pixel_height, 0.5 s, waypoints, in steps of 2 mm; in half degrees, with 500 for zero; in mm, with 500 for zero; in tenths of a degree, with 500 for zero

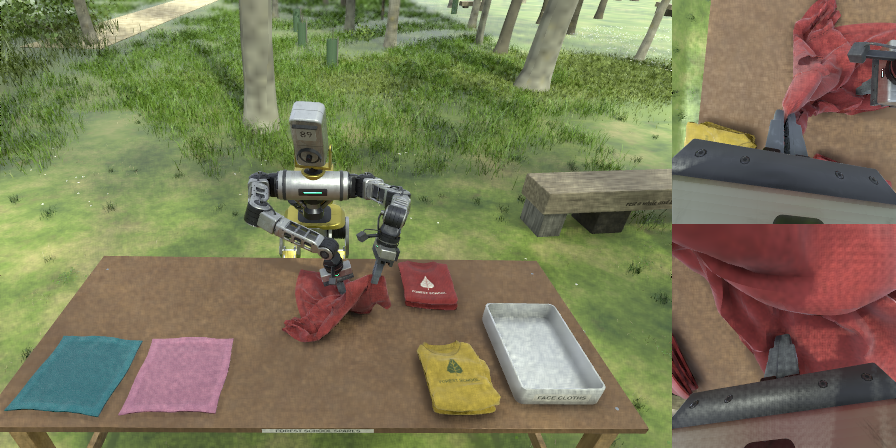R 49 1047 1146, 27 96 0, -94 27 -19, 0. L 138 838 983, -23 94 -23, -4 23 97, 4. Base. Camera 1803, 1 54 84, 100 -2 0

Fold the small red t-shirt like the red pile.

R342293375501499500500 L374275488500500500502 B500500500
